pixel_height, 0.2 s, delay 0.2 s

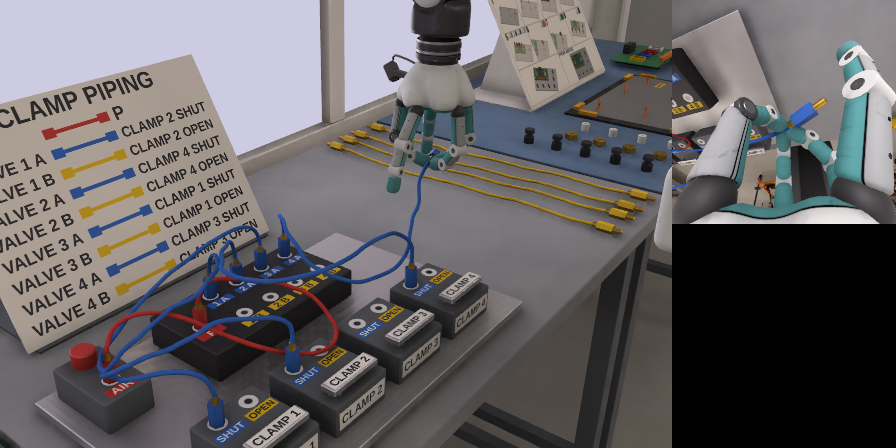R 130 414 1001, -2 100 -6, 94 0 -35, 2, tips 0 -8 133, 89 -29 145, 5 8 132, -6 8 133, -89 -28 145. Base. Camera 558, 0 45 89, 100 1 0

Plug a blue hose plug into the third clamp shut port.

R440130222479487507498t500511491i501500500m494492493r507492492l500500500 B500500500
